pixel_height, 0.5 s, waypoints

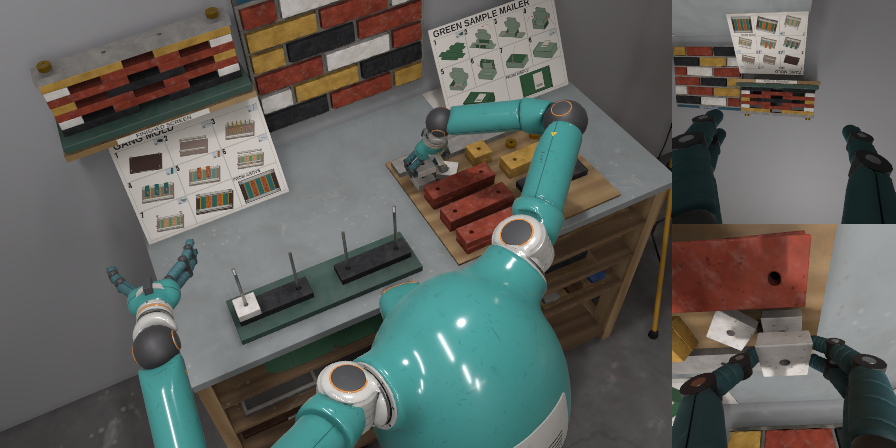R 110 1337 1333, -14 94 31, -92 0 -40, 49, tips 0 -33 145, 12 33 146, -12 33 146. L -437 960 760, -27 24 93, -96 0 -28, 126, tips 0 75 145, 12 -74 147, -12 -74 147. Base. Camera 1421, -8 76 65, 99 10 0

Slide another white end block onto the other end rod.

R415154204500500500485t500535486i500471491m500471491 L152261460
